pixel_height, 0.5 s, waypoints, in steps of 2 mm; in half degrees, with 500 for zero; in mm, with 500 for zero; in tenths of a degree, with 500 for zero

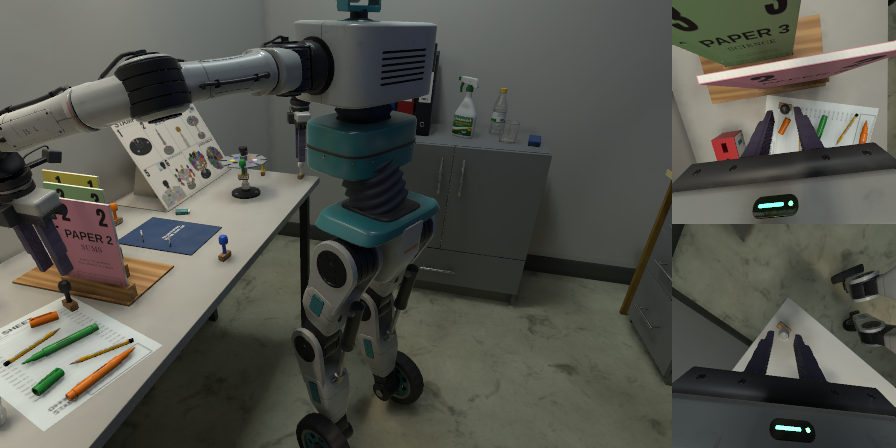R -118 469 1495, -1 100 0, 27 0 -96, 38. L -532 448 700, 5 99 16, 96 0 -26, 38. Base. Camera 1313, 1 44 90, 100 -2 0

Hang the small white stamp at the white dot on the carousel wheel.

R299161411500500500476 L054264432 B500500500
